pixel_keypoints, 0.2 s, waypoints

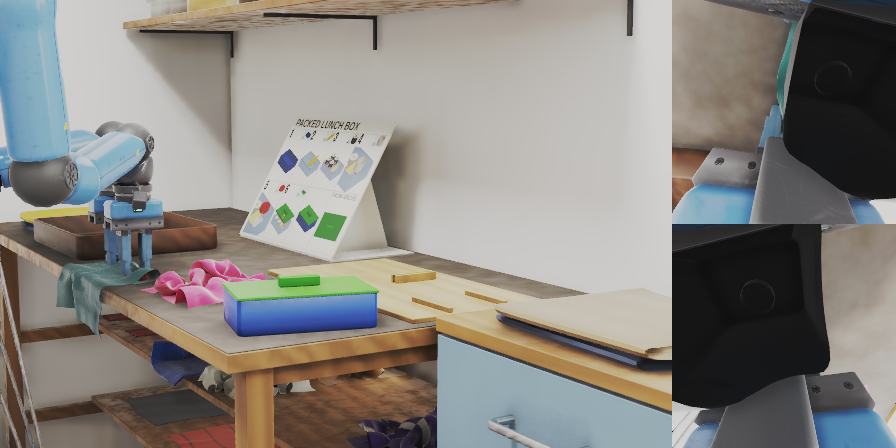R -360 79 1959, 0 99 13, 88 -7 47, 25. L -411 67 2063, 1 99 13, -88 7 -47, 13. Base. Camera 344, -1 -99 -13

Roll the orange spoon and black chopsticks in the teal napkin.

R298466501290567501311564500 L281458500275553500289551499 B500500500
